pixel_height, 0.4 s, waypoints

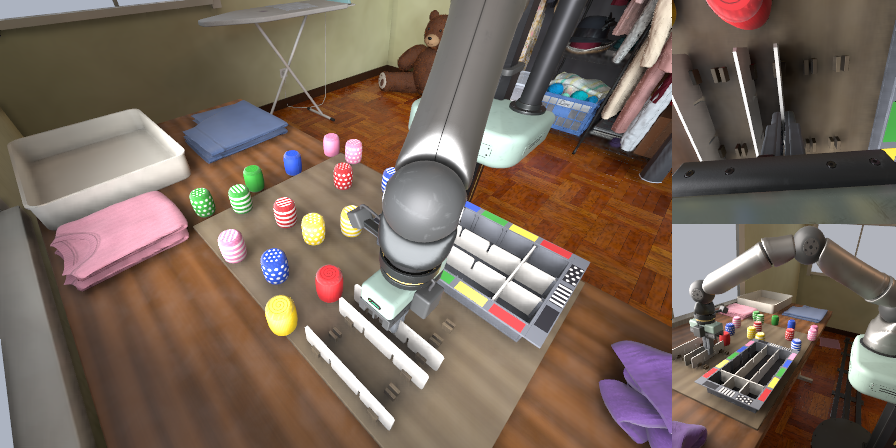R 81 406 224, 0 100 0, 73 0 68, 2. Camera 450, -1 69 73, 100 1 0

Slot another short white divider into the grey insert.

R403290113500499500498
